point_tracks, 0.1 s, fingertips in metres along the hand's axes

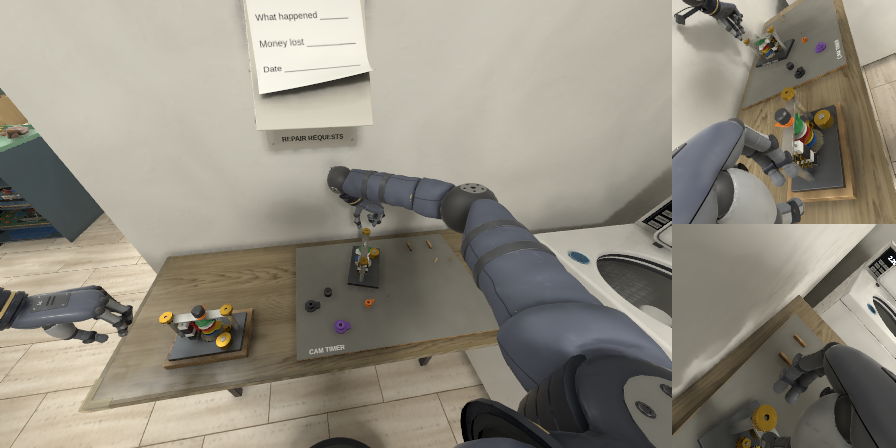R 105 -2 766, 0 76 65, 94 -22 26, 36, tips 15 21 124, 24 73 125, 6 71 125, -10 40 66, -21 39 59. L -459 222 458, 6 74 67, -85 39 -36, 18, tips 15 -30 124, 24 -63 126, 6 -63 125, -10 -40 66, -21 -39 60. Base. Camera 1510, 0 -76 -65
0: (369.2, 192.5, 0.688)
1: (358.2, 224.2, 0.759)
2: (373.1, 220.6, 0.774)
3 thumb: (0.015, 0.021, 0.124)
4 index: (0.024, 0.073, 0.125)
5 middle: (0.006, 0.071, 0.125)
6 ring: (-0.010, 0.040, 0.066)
7 little: (-0.021, 0.039, 0.059)
10: (58.4, 301.9, 0.378)
11: (98.9, 336.9, 0.451)
12: (121.5, 326.3, 0.465)
13 thumb: (0.015, -0.030, 0.124)
14 index: (0.024, -0.063, 0.126)
15 middle: (0.006, -0.063, 0.125)
16 ring: (-0.010, -0.040, 0.066)
17 little: (-0.021, -0.039, 0.060)
base: (0.000, 0.000, 0.000)

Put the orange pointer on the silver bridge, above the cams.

0: (369.3, 192.6, 0.689)
1: (355.8, 224.8, 0.756)
2: (375.5, 220.0, 0.776)
3 thumb: (0.015, -0.002, 0.125)
4 index: (0.018, 0.097, 0.126)
5 middle: (0.005, 0.046, 0.094)
10: (58.1, 301.9, 0.378)
11: (98.7, 337.0, 0.451)
12: (121.3, 326.3, 0.465)
13 thumb: (0.015, -0.030, 0.125)
14 index: (0.024, -0.064, 0.126)
15 middle: (0.006, -0.064, 0.125)
